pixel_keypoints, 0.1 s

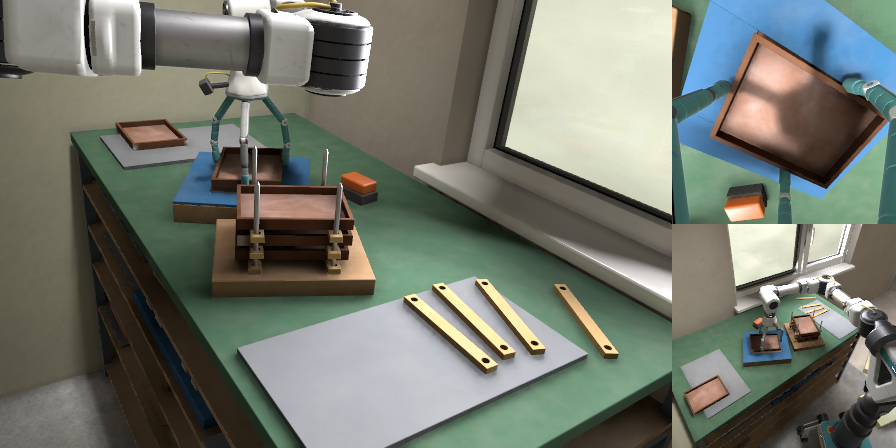R -176 -117 1153, -5 88 47, -4 -47 88, 145, tips 0 -74 201, 69 41 200, -70 42 200. Base. Camera 1290, 8 -89 -44

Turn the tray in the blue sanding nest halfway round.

R410334503408442511415399498t500504501i477494502m523494502 B500500500
